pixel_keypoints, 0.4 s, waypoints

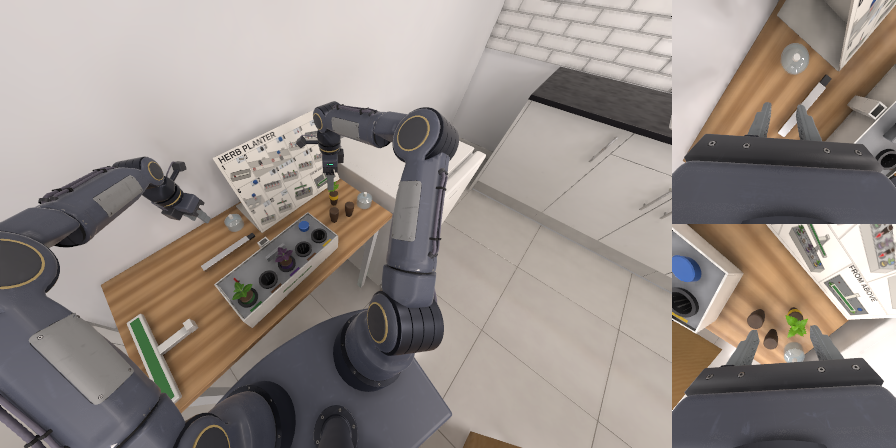R -21 -162 799, -1 60 80, -5 -80 60, 74. L -429 -20 703, 5 41 91, 98 18 -13, 36. Base. Camera 710, 0 -59 -81

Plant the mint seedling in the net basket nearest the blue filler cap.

R497393549498447546497420542 L336460500 B500500500
